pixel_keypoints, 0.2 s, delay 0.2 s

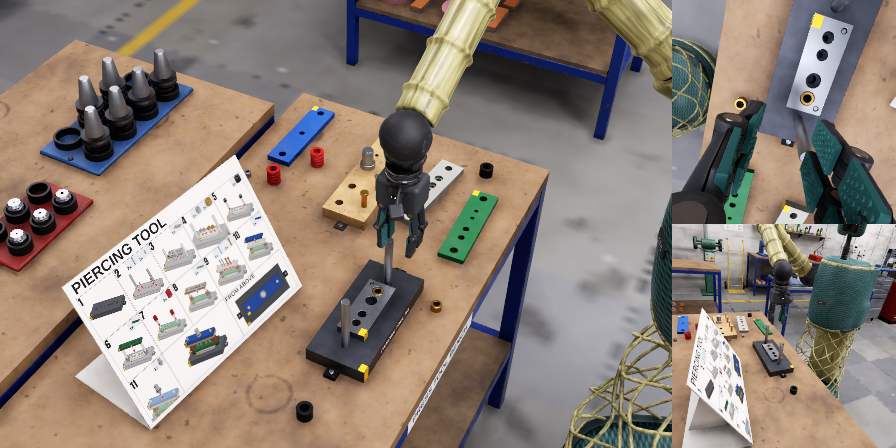R 116 24 1725, 1 73 69, -88 -32 35, 43. Base. Camera 1387, 0 -73 -68

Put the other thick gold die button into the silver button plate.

R602488526613567525583550525 B500500500
